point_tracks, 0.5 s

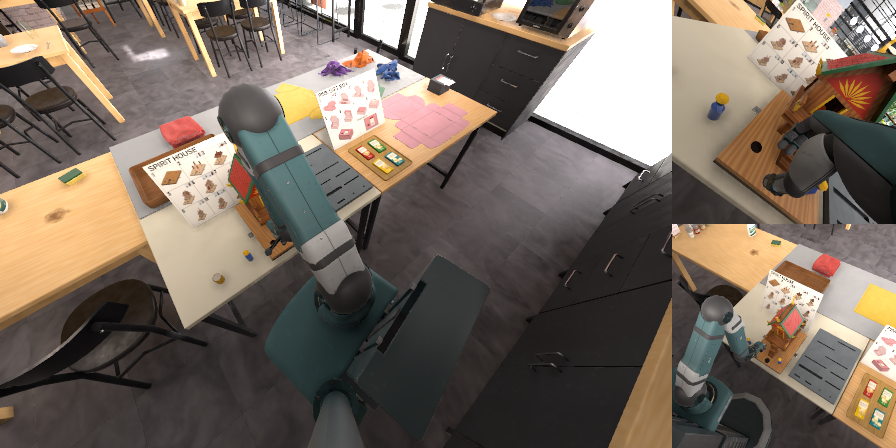R -222 53 886, 0 52 86, -62 -67 40, 42, tips 15 18 124, 21 75 126, 4 76 125. Base. Head -51 58. Camera 864, 0 -53 -85
0: (271.4, 220.6, 0.783)
1: (282.8, 242.2, 0.874)
2: (274.6, 231.1, 0.899)
3: (0.015, 0.018, 0.124)
4: (0.021, 0.075, 0.126)
5: (0.004, 0.076, 0.125)
base: (0.000, 0.000, 0.000)
head: (-0.886, 1.012)

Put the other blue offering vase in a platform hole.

0: (237.7, 231.4, 0.767)
1: (254.7, 251.3, 0.859)
2: (243.7, 242.5, 0.878)
3: (0.016, 0.018, 0.124)
4: (0.021, 0.075, 0.125)
head: (-0.885, 1.012)
